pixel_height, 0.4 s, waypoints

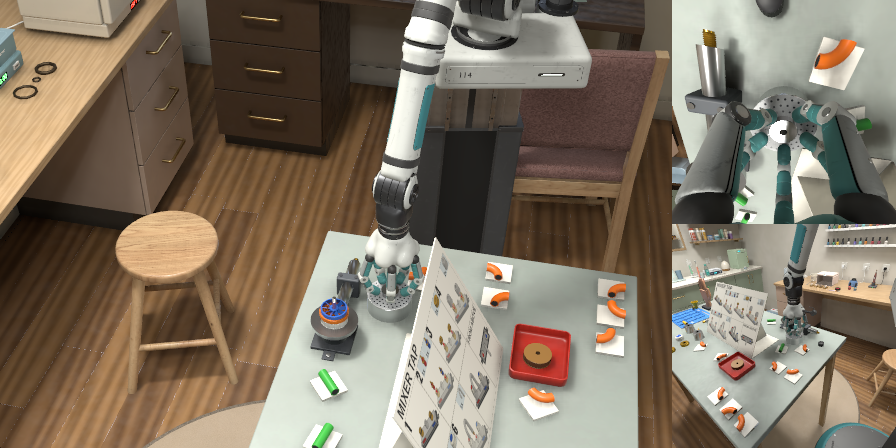R 105 1361 1413, 0 100 0, 54 0 -84, 40, tips 0 -28 147, 28 -9 146, 17 23 146, -16 23 146, -28 -9 146. Base. Camera 1419, 0 65 76, 100 0 0

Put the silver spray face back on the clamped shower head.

R389287054500500500487t500505500i494502500m495494500r503495500l506502500 B500500500
